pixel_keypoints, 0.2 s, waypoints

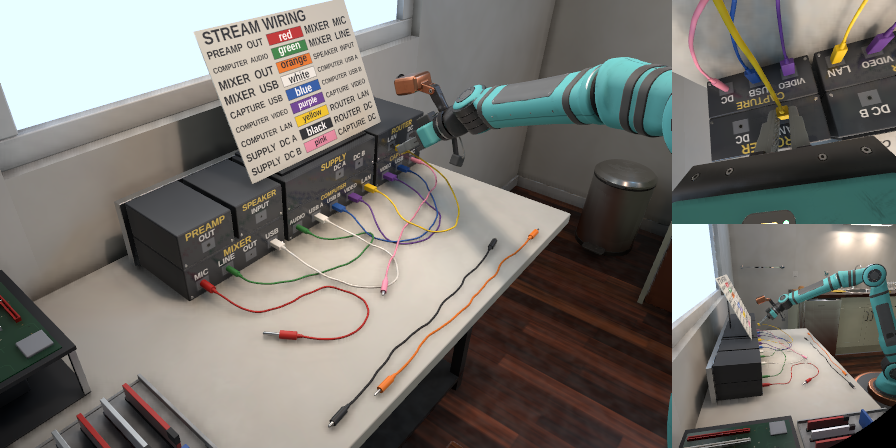R 171 -191 1307, -60 25 76, -66 40 -64, 15. Camera 677, 0 -83 -56

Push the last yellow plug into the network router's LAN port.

R601355503568382499563385507
